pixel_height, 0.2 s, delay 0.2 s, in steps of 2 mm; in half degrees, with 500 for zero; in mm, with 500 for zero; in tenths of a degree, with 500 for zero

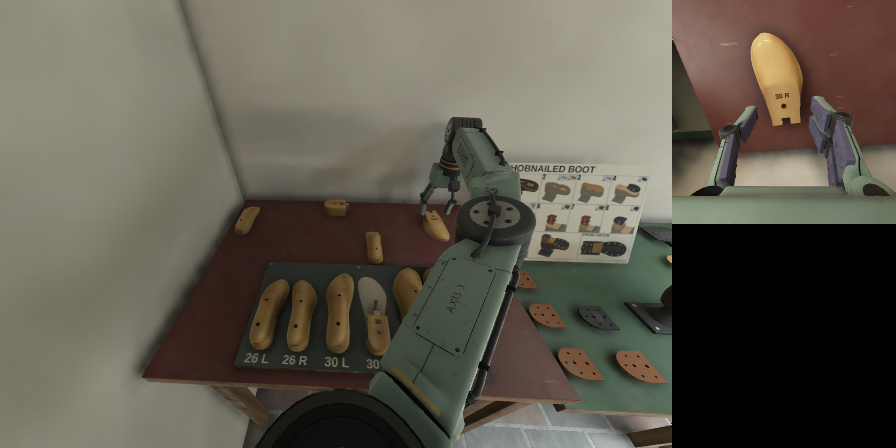R 325 450 600, 0 100 0, -99 0 12, 67. Base. Camera 1351, 0 65 76, 100 0 0

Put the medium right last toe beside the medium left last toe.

R431216433 B500500500
